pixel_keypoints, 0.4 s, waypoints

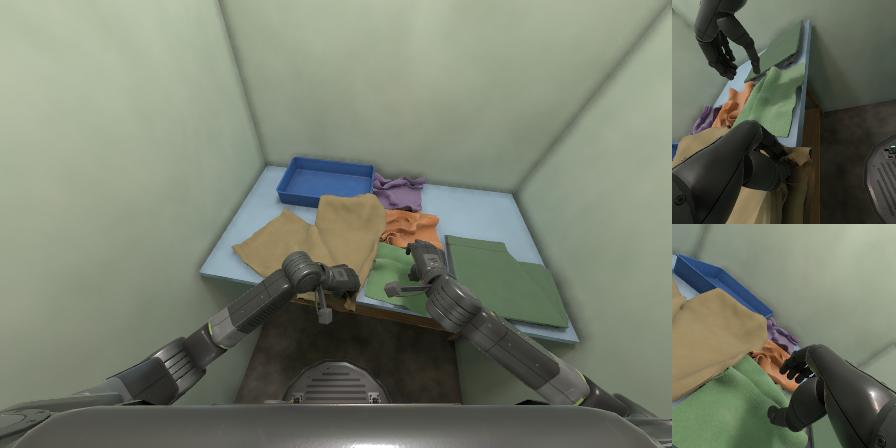R 207 110 618, 3 34 94, 9 -94 33, 49, tips 15 15 124, 21 79 126, 4 79 126, -12 79 122, -28 82 109. L 27 212 657, 0 64 76, -93 28 -23, 0, tips 15 -44 122, 17 -59 126, 3 -55 125, -13 -52 122, -27 -54 109. Base. Head 0 50. Camera 667, 0 -64 -77

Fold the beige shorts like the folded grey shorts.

R589544498574575501573542496t500501500i500500500m500499500r500499500l500499501 L510578499503609497513603502t500515503i505497500m501493501r500490500l500490500 B500500500 E500500
